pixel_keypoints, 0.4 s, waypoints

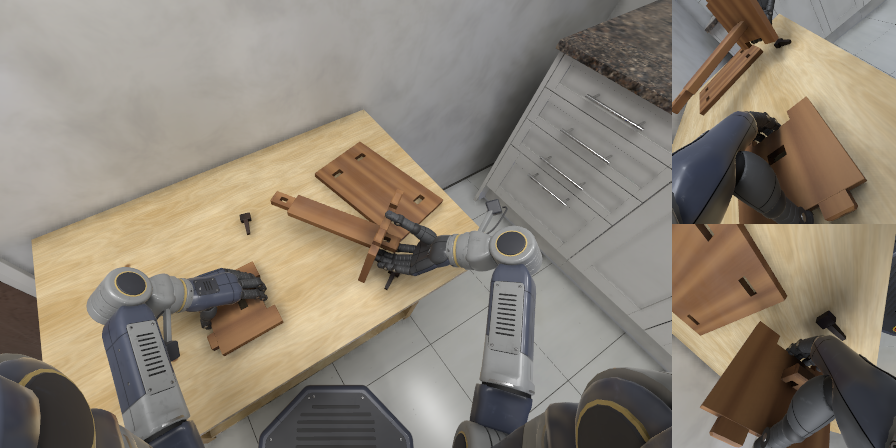R 99 17 660, -91 -37 18, -5 53 84, 96, tips 15 -15 122, 21 109 123, 4 108 125, -12 108 121, -28 103 103. L -210 181 683, 4 54 84, -86 44 -25, 96, tips 16 12 122, 20 -109 121, 4 -109 122, -13 -109 121, -28 -105 102. Base. Head 0 57. Camera 689, 0 -54 -84

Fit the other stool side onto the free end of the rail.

R601560473550498481540540476t500533504i499470505m500487502r500493502 L365547451361633411412583444t499469503i500519505m500508502r500506502l500500500 B500500500
